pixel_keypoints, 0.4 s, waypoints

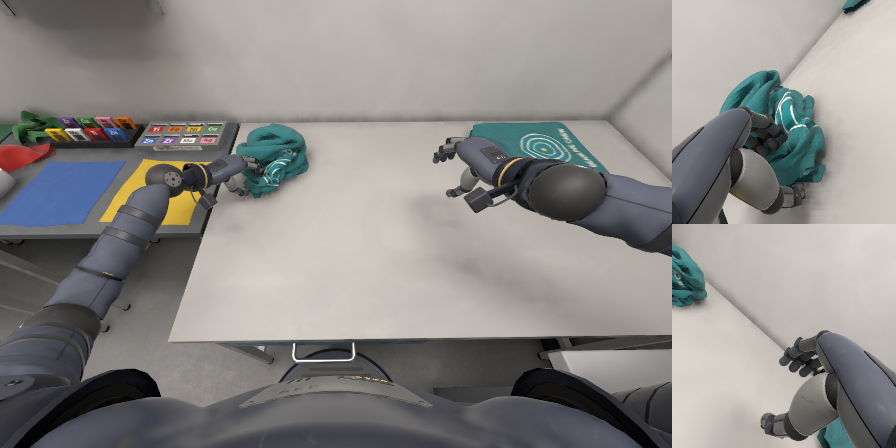R 232 -104 521, -12 17 98, -24 -96 14, 61, tips 15 9 124, 21 85 126, 4 85 125, -13 85 122, -28 87 110. L -243 -118 712, 25 26 93, -59 81 -7, 53, tips 15 -14 124, 21 -82 125, 4 -82 125, -13 -79 122, -27 -81 109. Base. Head 0 56. Camera 1375, 0 -56 -83

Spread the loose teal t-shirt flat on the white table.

R648385501614450501602401500t500500500i500500500m500500500r500500500l500500500 L391407507410450505423427507t500497500i500504500m500504500r500505500l499505500 B500500500
